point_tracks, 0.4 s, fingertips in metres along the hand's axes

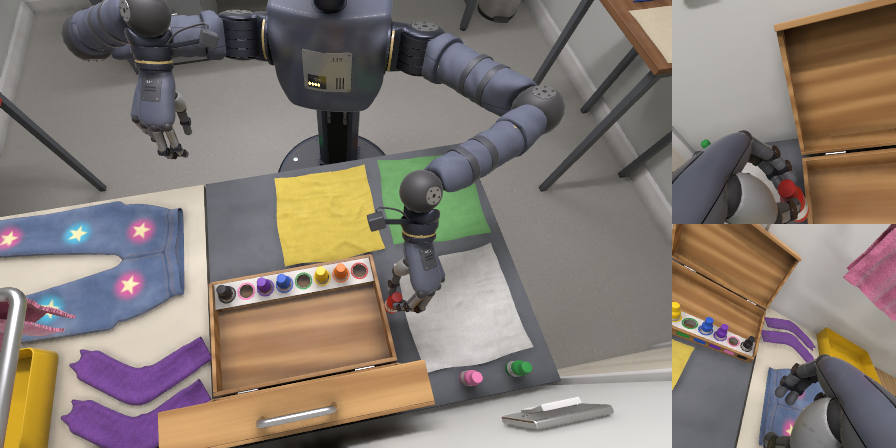R -301 -165 729, 1 41 91, -12 90 -41, 38, tips 15 20 125, 24 73 125, 6 73 125, -10 40 66, -22 39 59. L 120 144 725, -32 60 73, -48 -77 42, 13, tips 15 -31 124, 24 -59 125, 6 -60 125, -10 -43 56, -22 -42 51. Base. Camera 863, -1 -42 -91
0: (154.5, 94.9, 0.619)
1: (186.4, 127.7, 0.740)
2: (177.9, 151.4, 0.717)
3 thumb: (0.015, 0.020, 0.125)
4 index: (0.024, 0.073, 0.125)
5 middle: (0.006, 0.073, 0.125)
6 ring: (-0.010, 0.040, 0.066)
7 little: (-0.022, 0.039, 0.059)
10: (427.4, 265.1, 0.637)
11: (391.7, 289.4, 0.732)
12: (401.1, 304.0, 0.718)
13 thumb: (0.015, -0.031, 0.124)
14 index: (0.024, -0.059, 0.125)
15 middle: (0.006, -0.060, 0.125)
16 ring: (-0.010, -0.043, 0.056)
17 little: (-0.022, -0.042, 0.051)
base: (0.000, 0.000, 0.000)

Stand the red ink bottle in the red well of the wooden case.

0: (154.5, 94.8, 0.619)
1: (186.4, 127.6, 0.740)
2: (177.9, 151.3, 0.717)
6 ring: (-0.010, 0.041, 0.066)
10: (406.0, 241.4, 0.656)
11: (374.6, 268.0, 0.750)
12: (378.9, 276.9, 0.742)
13 thumb: (0.016, -0.045, 0.120)
14 index: (0.023, -0.054, 0.123)
15 middle: (0.006, -0.052, 0.122)
16 ring: (-0.010, -0.044, 0.055)
17 little: (-0.021, -0.041, 0.051)
